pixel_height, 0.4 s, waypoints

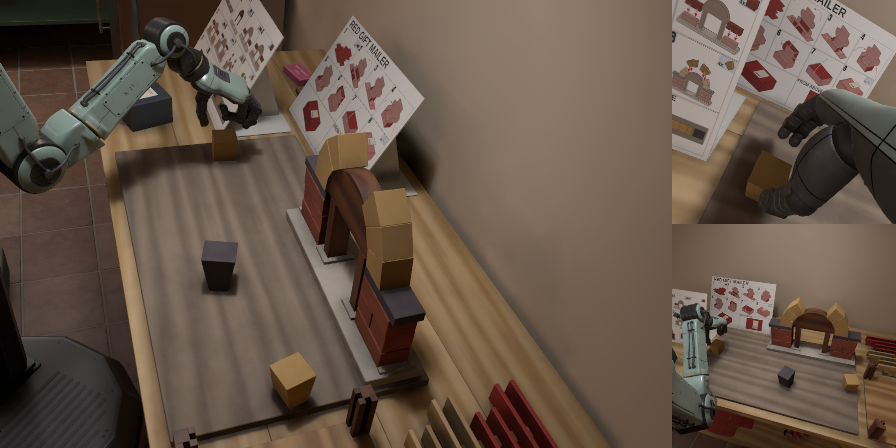R -158 804 1294, -5 98 17, 97 1 24, 73, tips 19 10 149, 31 102 150, 8 102 150, -13 48 80. Base. Camera 926, 8 64 76, 99 -12 0

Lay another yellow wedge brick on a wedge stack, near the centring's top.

R224134079500500500497t500502500i500498500m500498500r500500500 B500500500
